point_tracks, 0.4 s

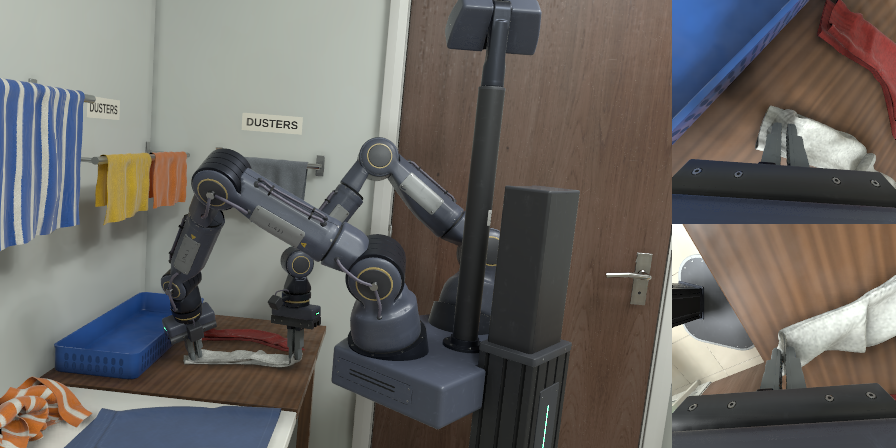R -98 311 1504, -3 99 12, -91 -7 42, 5. L -335 307 1494, 1 83 55, 84 -31 45, 6. Base. Camera 552, 8 -99 -13
0: (295.2, 303.8, 1.490)
1: (298.8, 353.6, 1.499)
2: (289.8, 351.9, 1.509)
10: (187.1, 314.0, 1.428)
11: (199.3, 349.9, 1.500)
12: (189.0, 354.2, 1.489)
base: (0.000, 0.000, 0.000)

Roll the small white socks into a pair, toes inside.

0: (283.3, 304.8, 1.501)
1: (296.1, 353.3, 1.502)
2: (288.7, 353.9, 1.510)
10: (187.1, 315.2, 1.429)
11: (199.8, 350.8, 1.502)
12: (188.7, 355.5, 1.489)
